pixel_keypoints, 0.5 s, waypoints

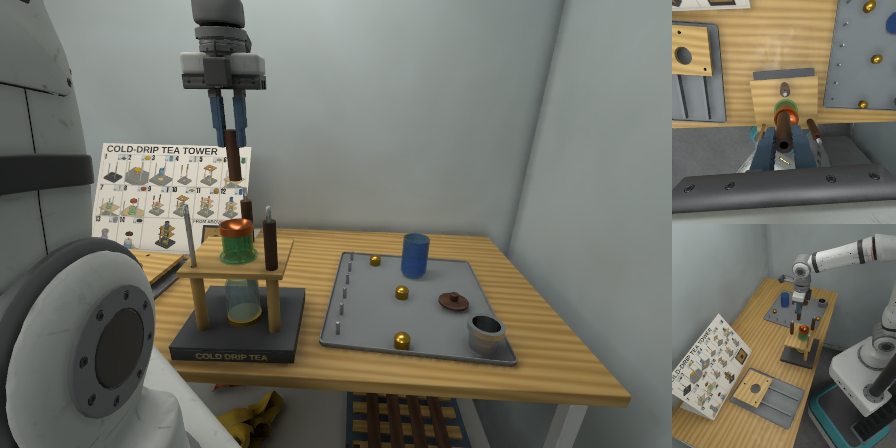R -164 -134 536, -1 93 37, 100 1 1, 19. Base. Camera 414, 2 -93 -37

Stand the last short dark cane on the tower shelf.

R329237373335379382350381381 B500500500
